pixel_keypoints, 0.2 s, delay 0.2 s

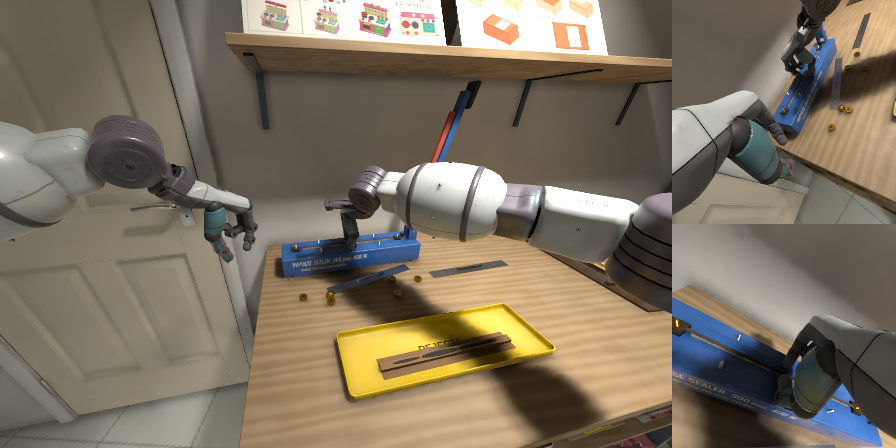R 43 60 731, -1 88 47, -13 -47 87, 3, tips 24 41 133, 27 75 135, 9 54 93. L -222 55 503, 1 90 44, -49 38 -78, 14, tips 21 -34 153, 23 -83 154, 8 -54 93. Base. Head 14 26. Camera 450, 0 -90 -44

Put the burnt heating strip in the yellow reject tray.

R513477501513528507511525495t500504500i500496500m500501497 L389460500t500500500i500500500m500500500 B500500500
